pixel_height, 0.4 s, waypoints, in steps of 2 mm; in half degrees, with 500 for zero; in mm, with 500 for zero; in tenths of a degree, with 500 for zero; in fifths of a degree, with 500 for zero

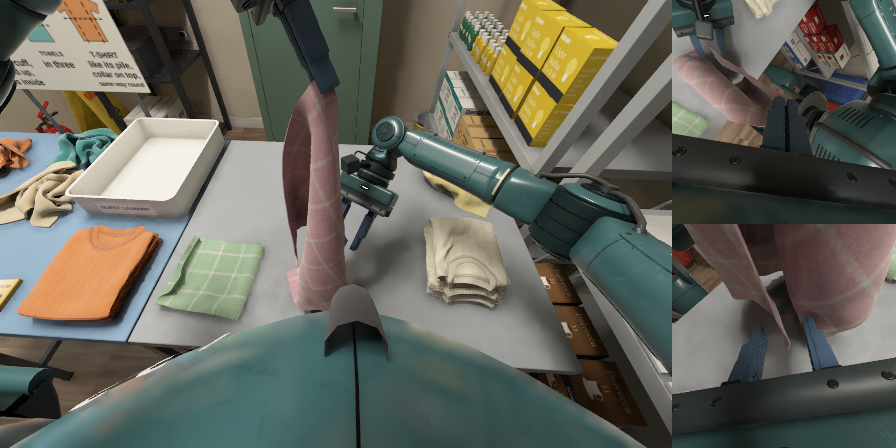R 17 437 316, -41 71 -58, -82 0 58, 40. L -12 120 282, 42 83 -36, 37 -52 -77, 2. Base. Head 3 51. Camera 1350, 0 78 63, 100 0 0

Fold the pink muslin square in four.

R343240456500500500500 L323077615500500500498 B500500500
